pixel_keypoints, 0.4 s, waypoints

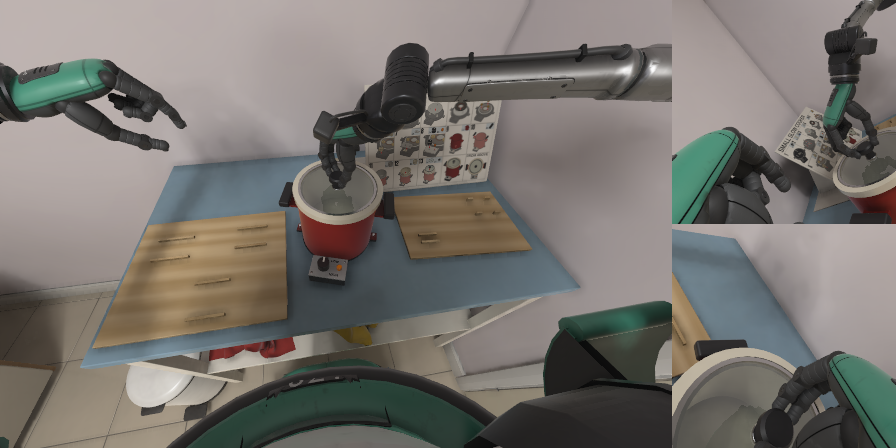R 5 -100 460, 0 61 79, -60 -63 49, 26, tips 22 26 124, 22 68 125, 5 66 125, -10 43 56, -22 42 51. L -256 -139 340, 50 27 82, -72 66 22, 17, tips 15 -25 124, 15 -69 125, 7 -44 74, -10 -40 66, -22 -39 59. Base. Head -9 48. Camera 509, 1 -62 -79

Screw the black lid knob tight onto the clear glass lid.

R502341503506433510497420495t500535486i498481494m501486494r500500500l500500500 L208262501326373499337350502t500500500i500500500m500500500r500500500l500500500 B500500500
